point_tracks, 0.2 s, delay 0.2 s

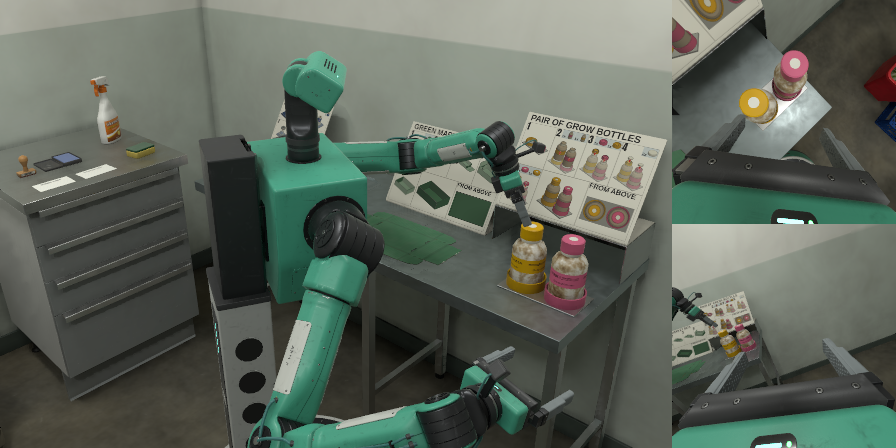R 330 250 1067, 80 -22 56, 59 45 -67, 110. L 478 -33 1650, 43 83 35, -13 44 -89, 110. Base. Camera 968, -2 -90 -44
0: (486.1, 401.3, 1.000)
1: (504.7, 351.6, 1.111)
2: (567.6, 399.4, 1.024)
10: (506.4, 169.7, 1.609)
11: (525.5, 221.4, 1.593)
12: (519.2, 199.9, 1.708)
base: (0.000, 0.000, 0.000)

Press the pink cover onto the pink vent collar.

done
